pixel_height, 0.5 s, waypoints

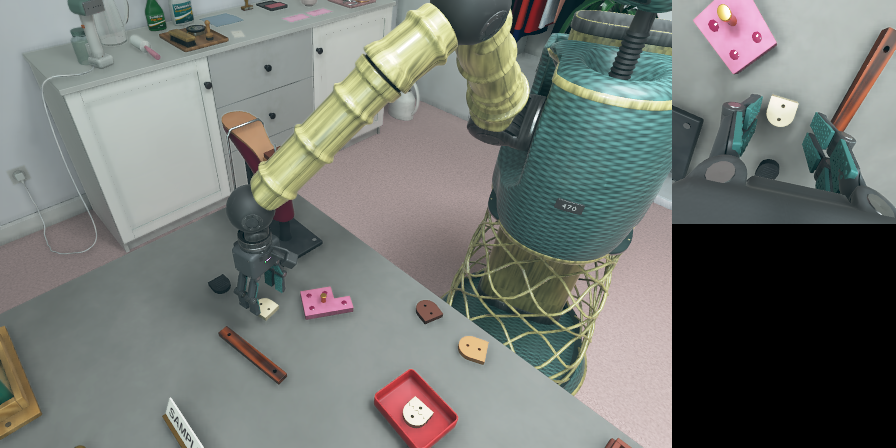R -149 741 633, -1 100 0, -59 0 -81, 65. Camera 804, 1 65 76, 100 -1 0

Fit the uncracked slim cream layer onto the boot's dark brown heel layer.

R264303020500501500500
